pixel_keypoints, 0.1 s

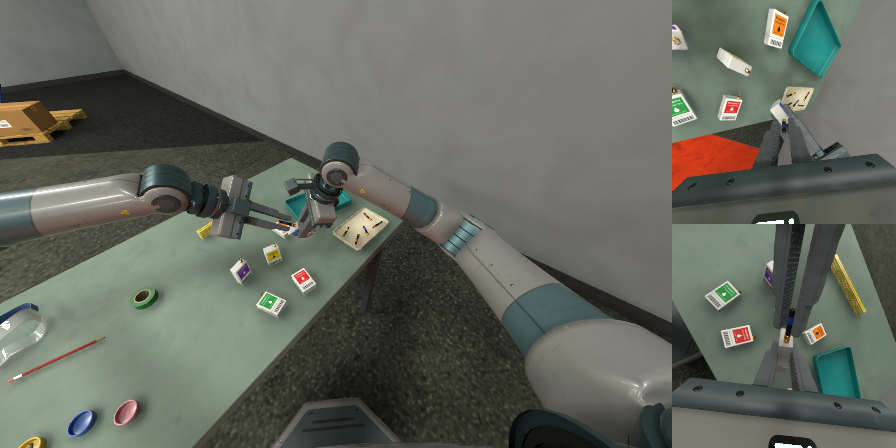R -98 16 641, -41 51 75, -23 -86 46, 21. L -135 -3 588, 64 22 74, 14 -97 17, 16. Camera 611, 0 -70 -71

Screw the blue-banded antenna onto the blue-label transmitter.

R479471500465511507465501493 L407480504447490515451505492
